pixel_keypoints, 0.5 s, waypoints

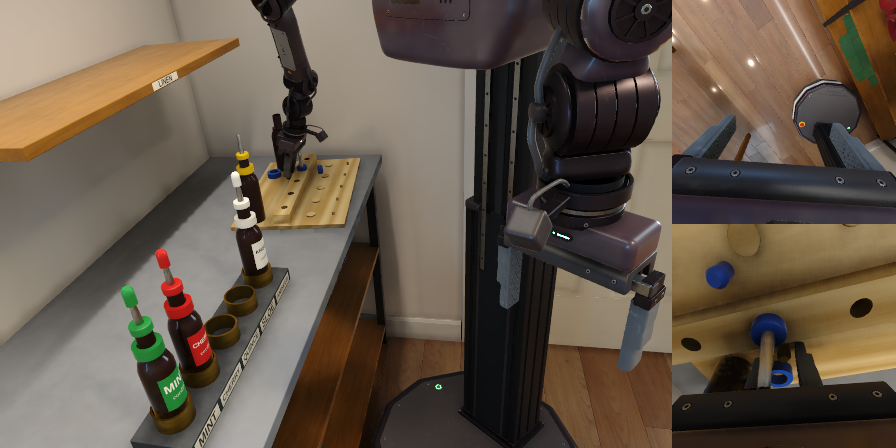R -142 -159 1538, -17 81 56, -28 50 -82, 24. L 215 92 482, 11 86 49, -61 -33 72, 110. Base. Camera 637, -11 -86 -49

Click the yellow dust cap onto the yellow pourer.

R457366500454417494452421507 L741478500668600500796697500 B500500500
